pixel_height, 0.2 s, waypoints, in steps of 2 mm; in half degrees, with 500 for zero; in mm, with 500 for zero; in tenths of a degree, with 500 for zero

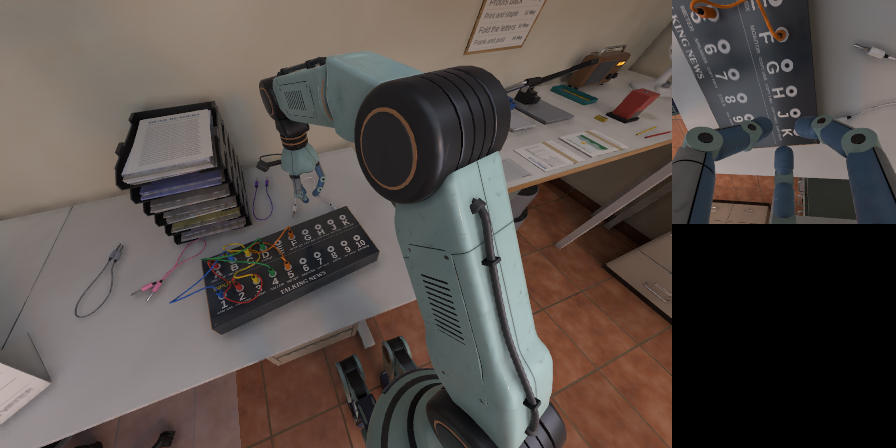R -79 442 457, 10 99 -7, 23 5 97, 24, tips 0 -20 147, 17 10 147, -17 10 147. Base. Camera 1394, 0 79 62, 100 0 0

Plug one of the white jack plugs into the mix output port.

R320186463500527496499t500499500i500500500m500500500 B500500500
